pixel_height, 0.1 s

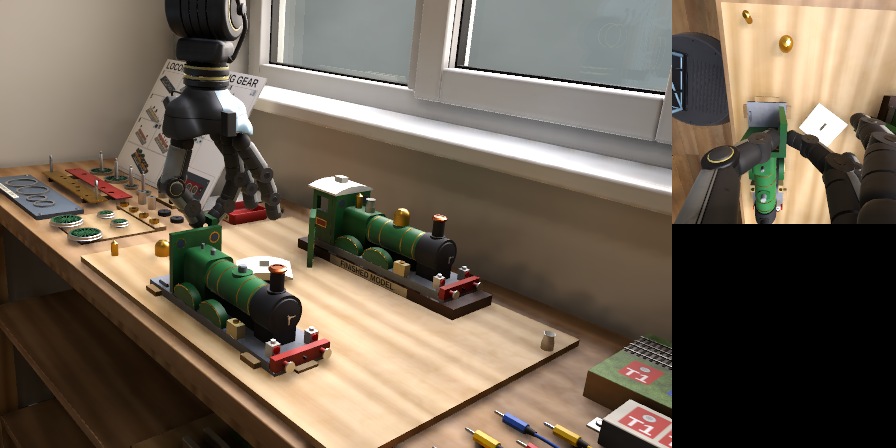R -165 278 890, 1 100 2, 76 -2 65, 3, tips 0 -16 175, 30 95 176, 0 11 177, -30 95 176. Camera 397, 2 30 95, 100 -7 0

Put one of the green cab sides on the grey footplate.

R206211120500501500497t500511496i500501500m500482492r500500500
